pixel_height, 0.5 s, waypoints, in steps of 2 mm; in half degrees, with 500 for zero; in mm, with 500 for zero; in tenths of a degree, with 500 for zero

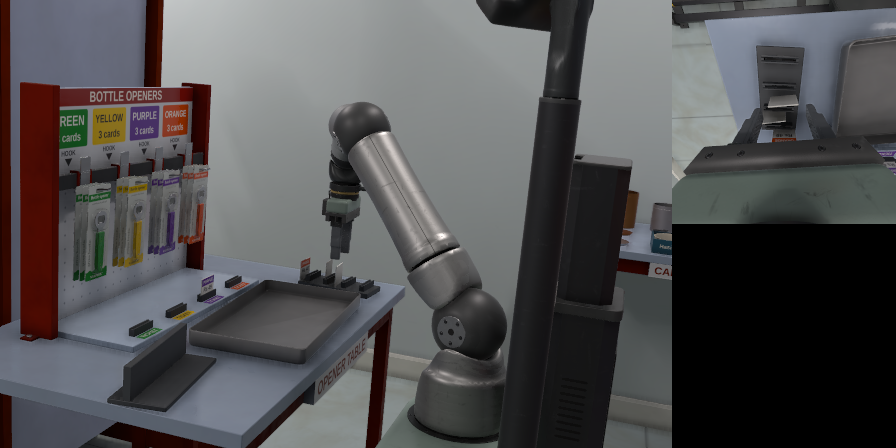R 40 410 1775, 0 100 0, -30 0 -96, 62. Base. Camera 1279, 1 19 98, 100 -7 0

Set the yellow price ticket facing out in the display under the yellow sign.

R338267414
